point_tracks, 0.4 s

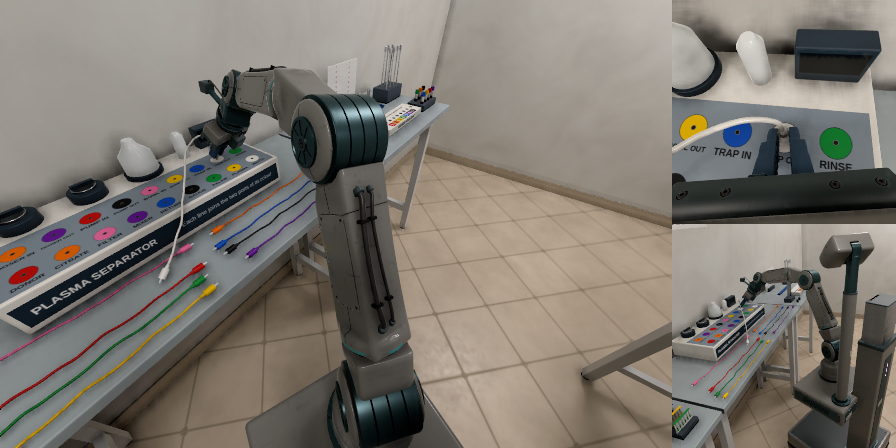R -327 -198 708, -59 36 72, 44 -61 66, 11. Base. Camera 452, 0 -73 -69
0: (228.5, 122.7, 0.622)
1: (211.3, 153.1, 0.698)
2: (219.8, 148.3, 0.719)
base: (0.000, 0.000, 0.000)

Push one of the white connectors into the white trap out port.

0: (229.2, 124.9, 0.627)
1: (213.7, 154.1, 0.707)
2: (219.1, 151.0, 0.720)
